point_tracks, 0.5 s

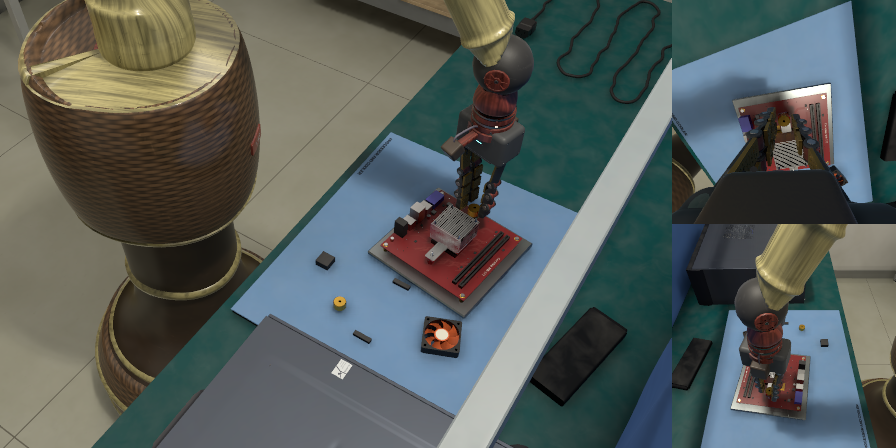R 233 -39 1231, 1 65 76, 65 57 -50, 25. Camera 997, 0 -65 -76
0: (485.8, 146.6, 1.140)
1: (465.6, 192.0, 1.243)
2: (485.8, 207.0, 1.220)

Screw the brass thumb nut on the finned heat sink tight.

0: (484.5, 144.5, 1.144)
1: (461.9, 200.5, 1.231)
2: (486.5, 194.1, 1.240)
